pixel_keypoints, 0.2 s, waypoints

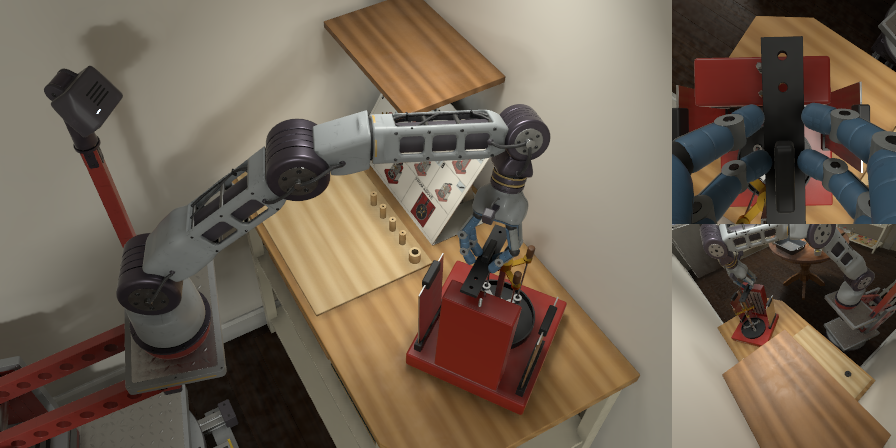R 276 61 1310, -14 85 51, -88 -34 33, 25, tips 18 -21 147, 18 20 146, -18 17 146, -18 -17 146. Base. Camera 1421, -5 -64 -77

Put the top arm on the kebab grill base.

R670468499666559498640545499t500500500m500483493r500517493
